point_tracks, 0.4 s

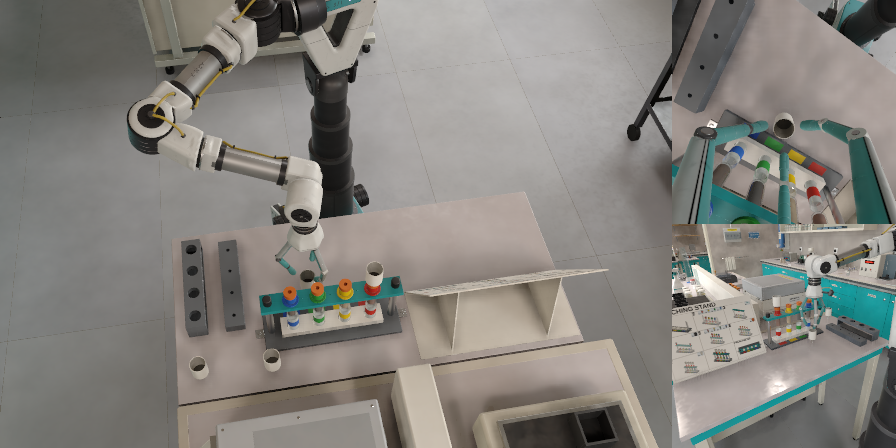R -73 115 1744, -1 56 83, 98 -16 11, 56, tips 0 -34 199, 30 17 200, -30 17 199. Base. Camera 1624, 1 -56 -83
0: (304.9, 243.1, 1.644)
1: (291.5, 270.7, 1.740)
2: (321.0, 265.8, 1.748)
3: (0.000, -0.034, 0.199)
4: (0.030, 0.017, 0.200)
5: (-0.030, 0.017, 0.199)
base: (0.000, 0.000, 0.000)

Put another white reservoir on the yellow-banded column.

0: (305.2, 244.5, 1.651)
1: (291.6, 272.1, 1.746)
2: (321.0, 267.3, 1.755)
4: (0.030, 0.018, 0.200)
5: (-0.030, 0.018, 0.199)
